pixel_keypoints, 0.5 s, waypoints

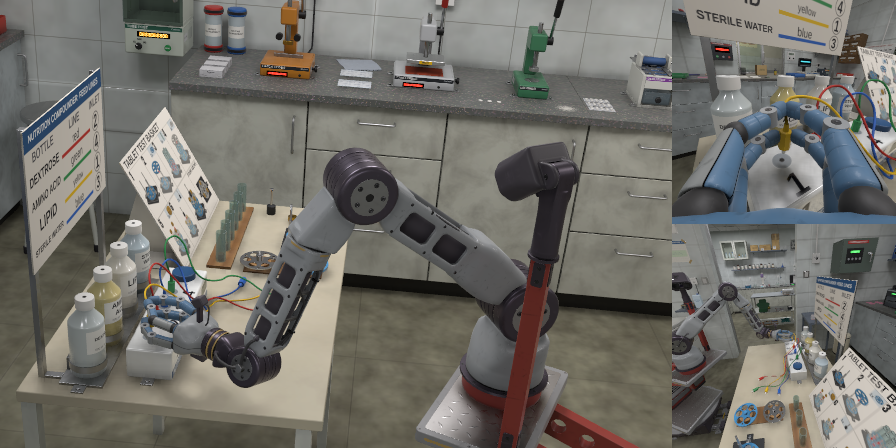R -354 169 1715, -83 -33 46, 56 -38 73, 0, tips 19 -2 146, 18 7 147, -18 14 146, -18 -12 145. Base. Camera 1025, 7 -90 -42

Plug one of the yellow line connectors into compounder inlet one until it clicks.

R361676504t500524484i500464476m500466481r500532481 B500500500
